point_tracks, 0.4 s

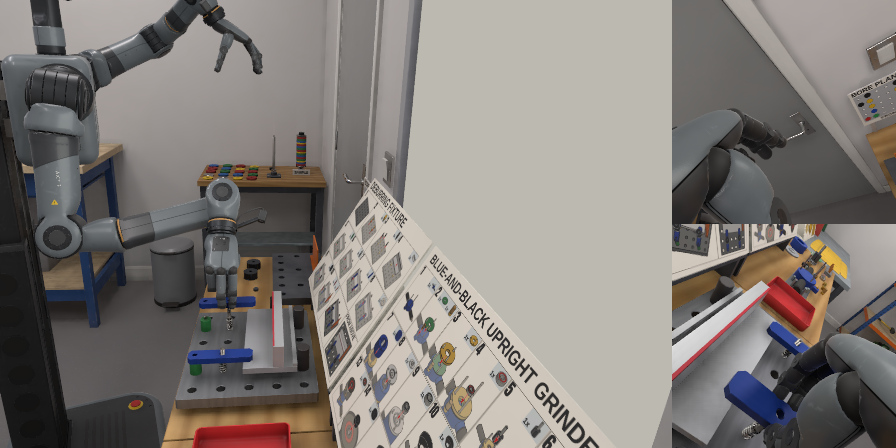R -230 158 1010, -5 95 31, 13 31 -94, 22, tips 17 29 123, 25 67 124, 6 67 124, -14 42 56. L -281 -449 1362, -4 95 32, -91 10 -41, 96, tips 17 13 122, 29 -106 123, 6 -107 125, -18 -107 121. Base. Camera 1412, 4 -95 -32
0: (226.6, 244.5, 0.973)
1: (228.5, 292.6, 1.030)
2: (227.0, 301.6, 0.991)
3: (0.017, 0.029, 0.123)
4: (0.025, 0.067, 0.124)
5: (0.006, 0.067, 0.124)
6: (-0.014, 0.042, 0.056)
10: (236.5, 22.6, 1.323)
11: (217.2, 66.8, 1.338)
12: (257.0, 68.3, 1.386)
13: (0.017, 0.013, 0.122)
14: (0.029, -0.106, 0.123)
15: (0.006, -0.107, 0.125)
16: (-0.018, -0.107, 0.121)
base: (0.000, 0.000, 0.000)

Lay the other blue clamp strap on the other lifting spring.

0: (227.3, 244.4, 0.976)
1: (228.3, 294.2, 1.024)
2: (227.5, 299.9, 0.999)
3: (0.021, 0.060, 0.110)
4: (0.024, 0.051, 0.119)
5: (0.006, 0.050, 0.117)
6: (-0.013, 0.042, 0.057)
10: (236.4, 22.5, 1.323)
11: (217.1, 66.8, 1.338)
12: (257.0, 68.3, 1.386)
